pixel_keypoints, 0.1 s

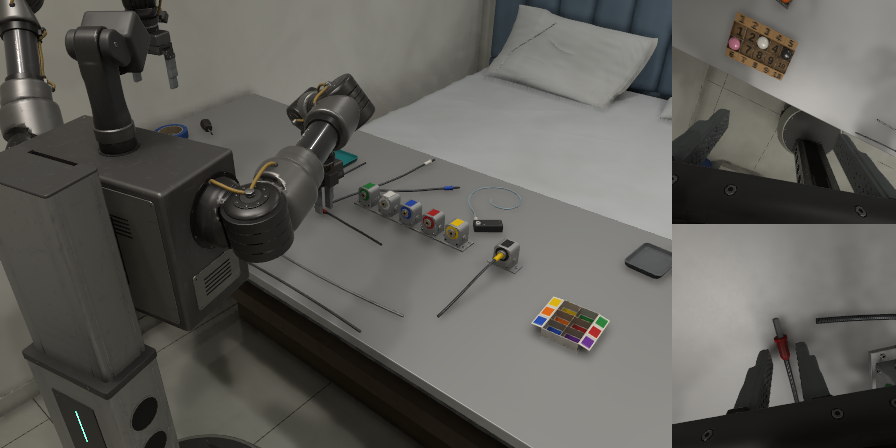R -32 -47 1634, 3 85 53, 71 -40 58, 26. L -446 -356 1529, 3 84 54, 87 24 -43, 110. Base. Camera 861, -3 -84 -54

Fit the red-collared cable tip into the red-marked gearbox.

R485414502481480502493469502 L310211500 B500500500
